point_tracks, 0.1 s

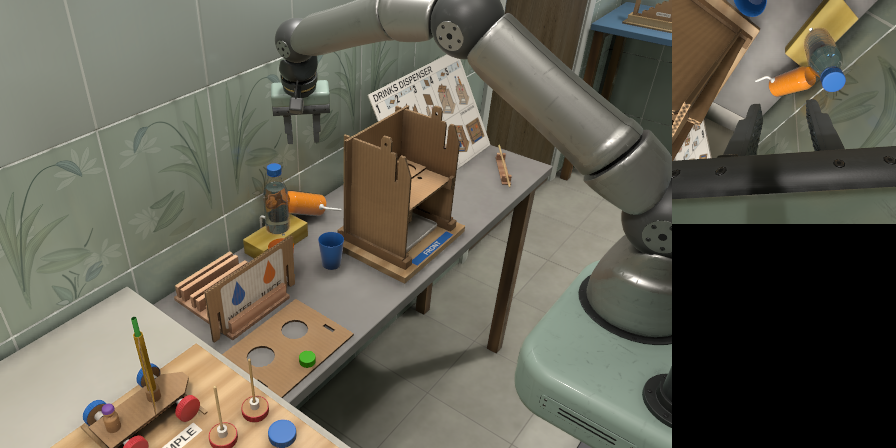R -68 -181 1286, 1 67 75, -100 6 -4, 43. Base. Camera 881, 0 -82 -58
0: (298.8, 86.9, 1.196)
1: (317.4, 134.3, 1.287)
2: (287.0, 136.0, 1.284)
base: (0.000, 0.000, 0.000)

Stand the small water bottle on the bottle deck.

0: (277.2, 101.0, 1.207)
1: (299.2, 146.6, 1.298)
2: (267.2, 145.8, 1.302)
